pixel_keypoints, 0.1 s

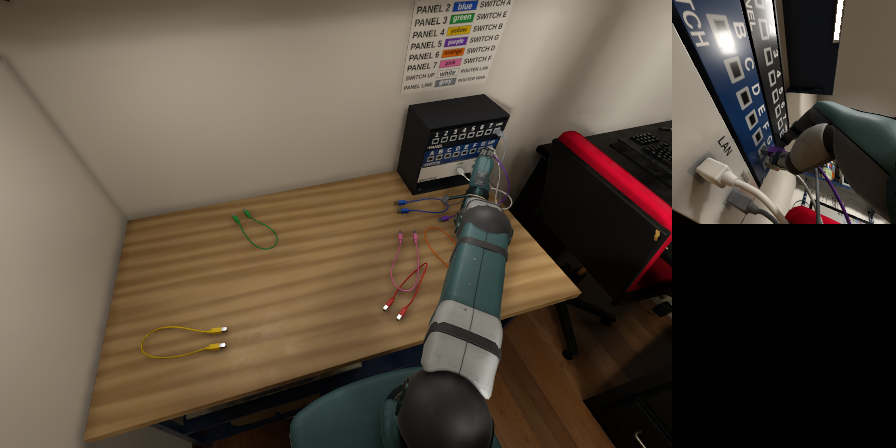R 474 -223 1000, 45 -63 63, -1 -71 -70, 0, tips 16 36 124, 17 58 126, 7 45 63. Base. Head -15 49. Camera 1562, 0 -66 -75

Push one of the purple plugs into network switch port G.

R640424504645397503646393509t503513496i502486495m500500500 B500500500
